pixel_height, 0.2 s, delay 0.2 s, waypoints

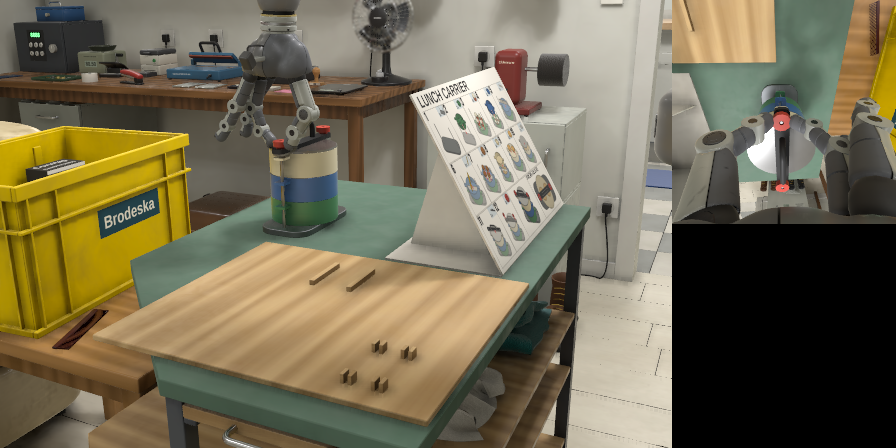R -104 239 1274, -5 100 3, -85 -5 52, 18, tips 0 -25 175, 30 102 174, 0 16 177, -30 94 176. Base. Camera 415, -1 30 95, 100 2 0

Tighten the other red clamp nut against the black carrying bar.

R279136176500513499486t500518493i500507496m500471486r500500500 B500500500
